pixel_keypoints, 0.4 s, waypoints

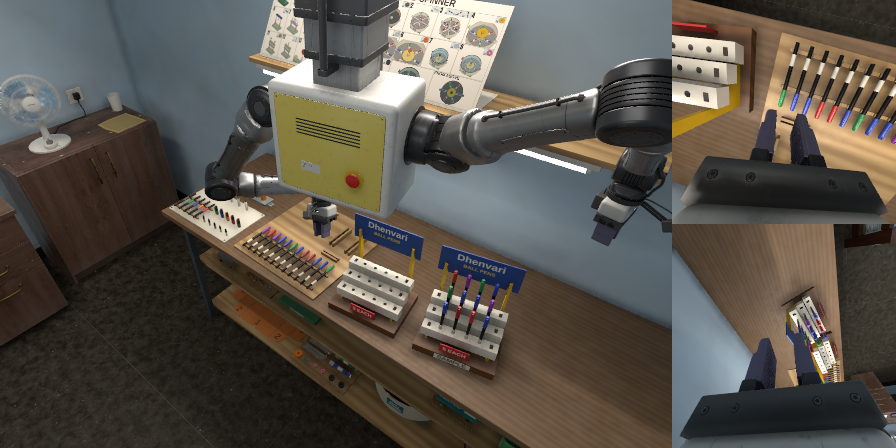R 607 23 973, 1 77 63, -74 43 -52, 24. L -49 31 1518, 1 95 33, -80 -19 57, 21. Base. Camera 1171, -1 -78 -63

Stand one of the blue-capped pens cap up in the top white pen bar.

R788448500 L476474501459518489468525491
